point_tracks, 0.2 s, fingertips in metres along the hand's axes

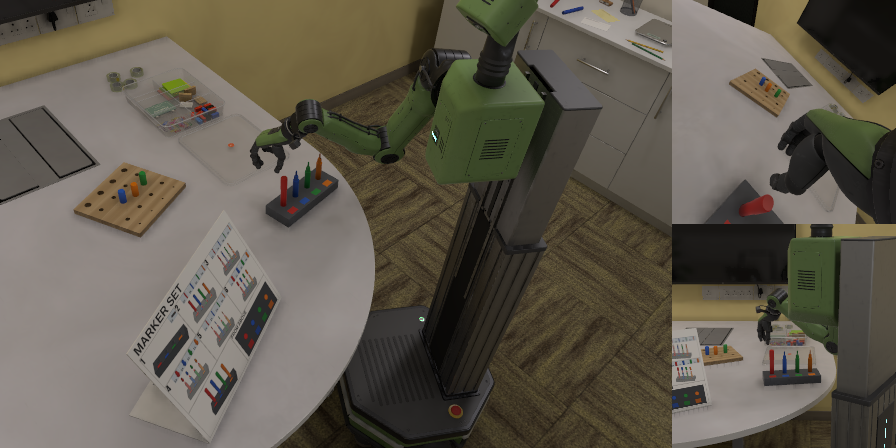R -189 -162 1670, -10 70 71, -93 -32 19, 37, tips 15 21 124, 24 73 125, 6 73 125, -10 41 64. Base. Camera 1247, 8 -71 -70
0: (268.1, 130.2, 1.586)
1: (276.7, 168.1, 1.665)
2: (258.2, 161.9, 1.676)
3 thumb: (0.015, 0.021, 0.124)
4 index: (0.024, 0.073, 0.125)
5 middle: (0.006, 0.073, 0.125)
6 ring: (-0.010, 0.041, 0.064)
base: (0.000, 0.000, 0.000)

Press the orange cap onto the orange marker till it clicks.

0: (247.3, 133.3, 1.601)
1: (256.9, 170.8, 1.680)
2: (238.5, 164.8, 1.691)
4 index: (0.024, 0.074, 0.125)
6 ring: (-0.010, 0.041, 0.065)
